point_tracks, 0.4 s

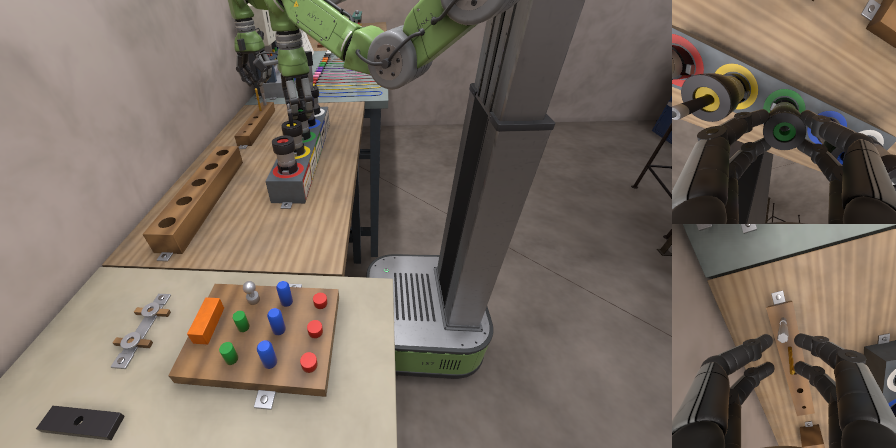R -273 -496 1124, 7 77 64, 95 15 -29, 23, tips 19 -20 147, 18 20 146, -18 20 146, -18 -20 146. L -96 -297 850, 7 77 64, -30 -59 75, 33, tips 19 25 146, 18 -24 146, -18 -22 146, -18 23 146. Base. Camera 1304, -7 -77 -64
0: (247.5, 40.2, 1.047)
1: (250.6, 79.2, 1.130)
2: (261.6, 79.4, 1.118)
3: (0.019, -0.020, 0.147)
4: (0.018, 0.020, 0.146)
5: (-0.018, 0.020, 0.146)
6: (-0.018, -0.020, 0.146)
10: (291.1, 59.4, 0.773)
11: (296.1, 106.1, 0.870)
12: (300.5, 112.9, 0.830)
13: (0.019, 0.025, 0.146)
14: (0.018, -0.024, 0.146)
15: (-0.018, -0.022, 0.146)
16: (-0.018, 0.023, 0.146)
base: (0.000, 0.000, 0.000)

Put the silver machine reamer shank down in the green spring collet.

0: (251.4, 57.6, 1.082)
1: (253.9, 94.2, 1.164)
2: (264.7, 94.6, 1.152)
6: (-0.018, -0.021, 0.146)
10: (291.0, 59.3, 0.773)
11: (296.6, 106.9, 0.864)
12: (299.8, 111.8, 0.835)
13: (0.019, 0.014, 0.142)
14: (0.018, -0.008, 0.141)
15: (-0.018, -0.008, 0.141)
16: (-0.018, 0.010, 0.141)
